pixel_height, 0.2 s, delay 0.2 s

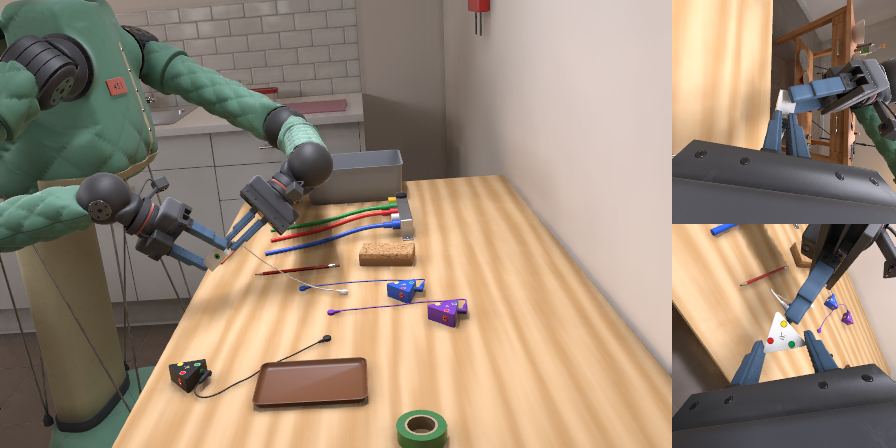R -262 419 1121, 75 63 22, 66 -68 -31, 55. L -224 409 1148, -73 54 -43, -65 -73 20, 8. Camera 524, -3 32 95, 100 8 0

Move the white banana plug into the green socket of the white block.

R210253105499500500490 L240232129500500500492
